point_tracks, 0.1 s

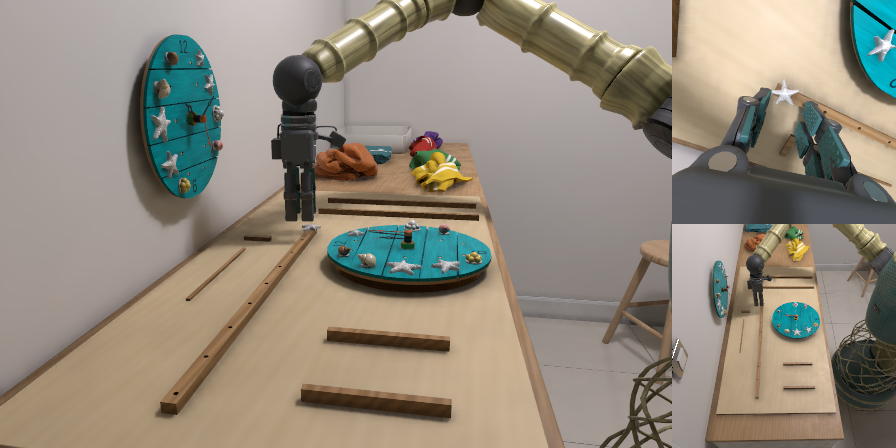R -66 -30 1000, 1 96 28, -4 28 -96, 44. Base. Camera 317, -1 -96 -28
0: (298.2, 142.9, 0.967)
1: (301.6, 202.8, 1.031)
2: (298.1, 211.3, 0.970)
base: (0.000, 0.000, 0.000)

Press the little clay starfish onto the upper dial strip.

0: (304.7, 148.8, 0.970)
1: (307.7, 208.3, 1.034)
2: (304.6, 217.0, 0.973)
